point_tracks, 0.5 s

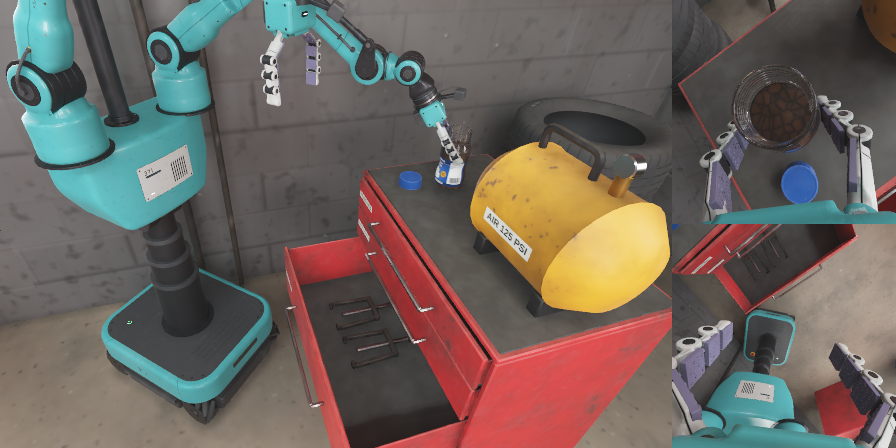R -77 -242 748, -2 80 60, -47 52 -71, 116. L 321 -194 1081, 56 71 43, -16 59 -79, 78. Camera 1033, 2 -80 -60
0: (290.6, 22.0, 0.676)
1: (312.3, 82.9, 0.796)
2: (272.1, 104.4, 0.700)
10: (434.3, 113.8, 1.030)
11: (455.8, 159.4, 1.043)
12: (453.0, 142.8, 1.120)

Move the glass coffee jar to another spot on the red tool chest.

0: (290.3, 21.8, 0.676)
1: (312.2, 82.7, 0.796)
2: (272.0, 104.2, 0.700)
10: (403.7, 127.1, 0.961)
11: (426.9, 174.9, 0.977)
12: (426.2, 158.0, 1.047)
